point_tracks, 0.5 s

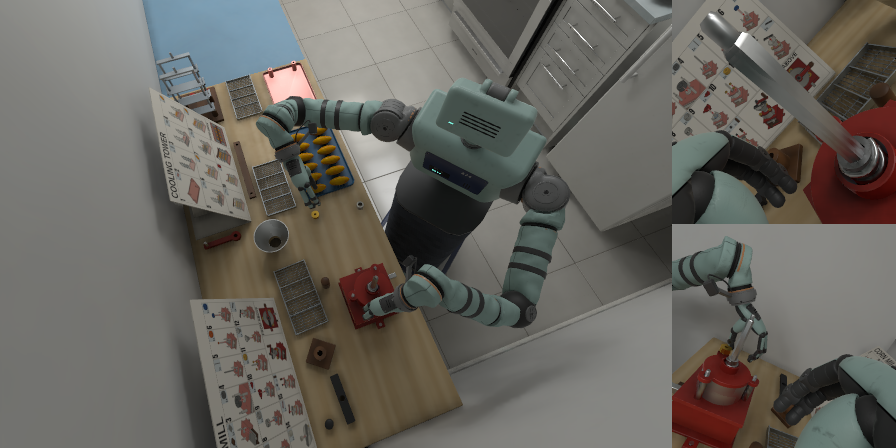R -55 -77 889, 40 52 75, 10 80 -60, 47, tips 13 10 105, 18 69 105, 3 69 106. L 111 222 883, 3 39 92, 94 -33 11, 38, tips 5 -12 104, 18 -63 105, 3 -63 105. Base. Camera 1047, -3 -39 -92
0: (291.3, 164.1, 0.798)
1: (313.4, 184.4, 0.908)
2: (315.0, 203.2, 0.869)
3: (0.013, 0.010, 0.105)
4: (0.018, 0.069, 0.105)
5: (0.003, 0.069, 0.106)
10: (381.8, 299.8, 0.773)
11: (387.6, 303.9, 0.886)
12: (367.3, 311.8, 0.880)
13: (0.005, -0.012, 0.104)
14: (0.018, -0.063, 0.105)
15: (0.003, -0.063, 0.105)
base: (0.000, 0.000, 0.000)

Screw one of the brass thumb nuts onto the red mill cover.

0: (291.0, 163.6, 0.799)
1: (313.2, 184.1, 0.909)
2: (314.7, 202.8, 0.869)
10: (382.2, 289.5, 0.782)
11: (386.5, 295.5, 0.895)
12: (369.1, 302.2, 0.890)
13: (0.016, -0.020, 0.104)
14: (0.018, -0.062, 0.106)
15: (0.003, -0.062, 0.105)
